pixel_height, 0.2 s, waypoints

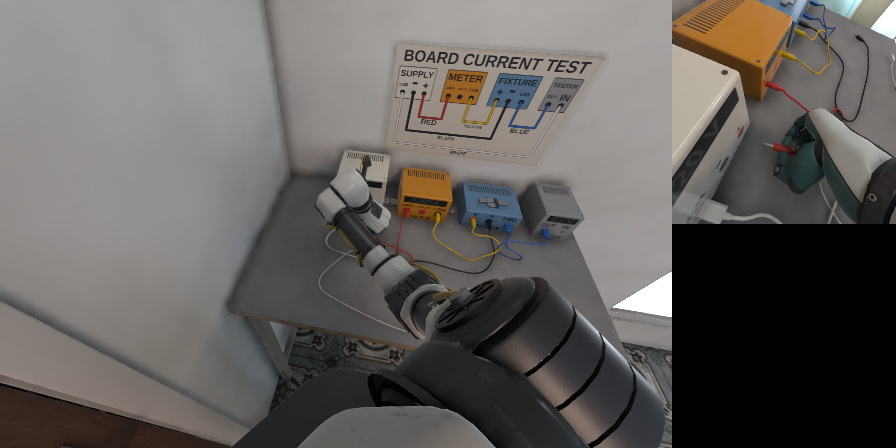R 103 657 577, -17 92 35, 93 26 -24, 1, tips 18 35 106, 19 56 108, 7 45 63, -10 43 56, -22 41 51. Base. Head -40 49. Camera 685, 0 75 66, 100 0 0

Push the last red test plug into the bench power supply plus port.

R369220027504503499499t501508497i501492496m500500500r500500500l501499501 B500500500
